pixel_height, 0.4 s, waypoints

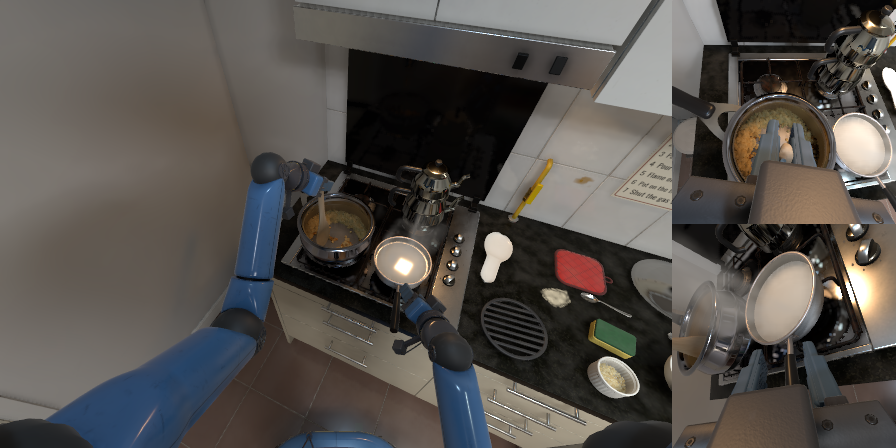R 197 710 356, -8 57 82, 76 56 -32, 42. L -29 544 598, 47 67 57, 77 0 -64, 14. Base. Head 0 50. Camera 911, 0 77 64, 100 0 0

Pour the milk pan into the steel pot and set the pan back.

R411294201 L346191366500500500487 B500500500 E501500
